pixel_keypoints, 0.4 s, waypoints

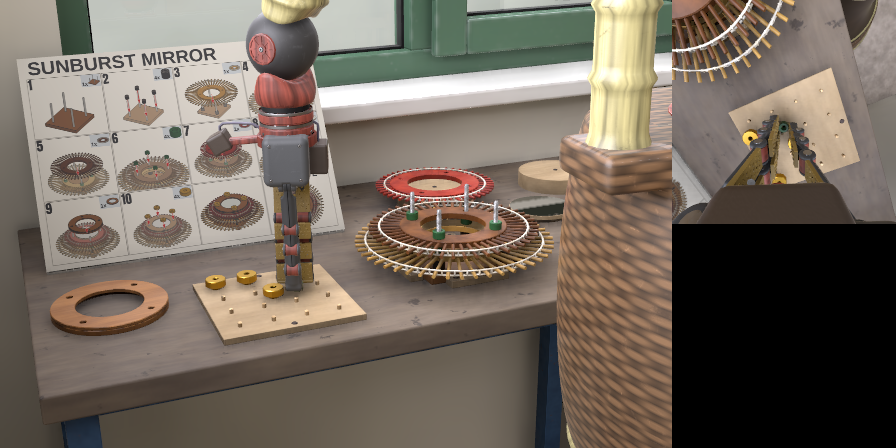R -51 58 1161, 3 94 33, -2 33 -94, 14. Camera 474, -3 -94 -33

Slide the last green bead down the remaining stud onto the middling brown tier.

R457340483462479482461491486
